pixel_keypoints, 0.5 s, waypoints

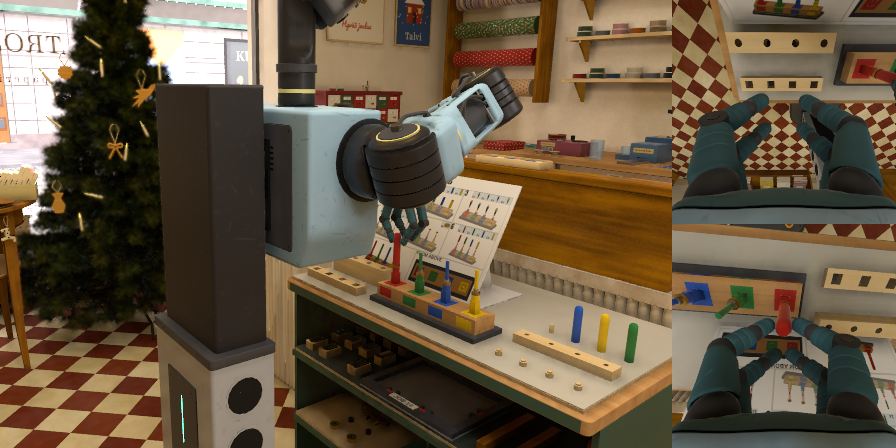R 152 29 1316, -1 97 23, -68 -18 72, 17, tips 18 -17 131, 19 16 131, -19 9 128, -19 -10 128. L 15 -33 1407, -1 98 22, 61 18 -77, 30, tips 18 23 131, 19 -23 131, -19 -23 131, -19 23 131. Base. Camera 481, 1 -97 -23

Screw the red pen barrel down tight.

R559438504566516518549517489t500497500i500503500m500510502r500491503 L506404500511481502500475498t500501500i500500500m500500500r500500500
